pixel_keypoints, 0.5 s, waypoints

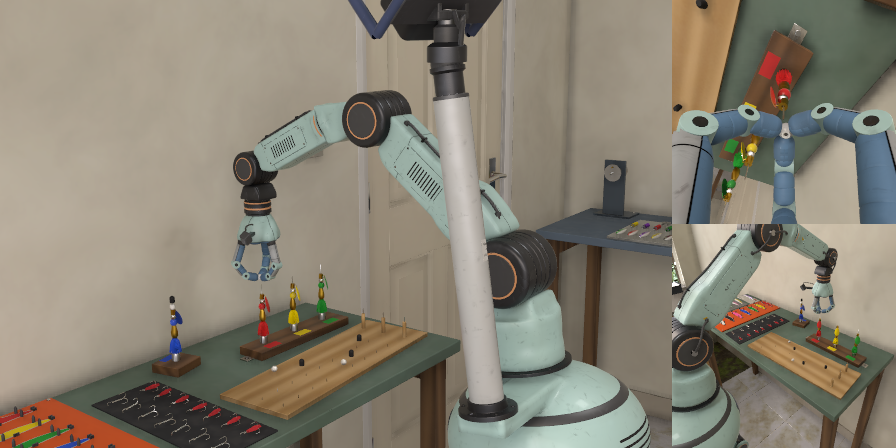R -166 123 1836, 2 98 21, -74 -12 66, 8, tips 0 -11 132, 11 6 132, -10 6 132. Base. Camera 679, -2 -98 -22

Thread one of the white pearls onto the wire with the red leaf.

R423507500428586502422584499t500502498i496498497m504498498 B500500500
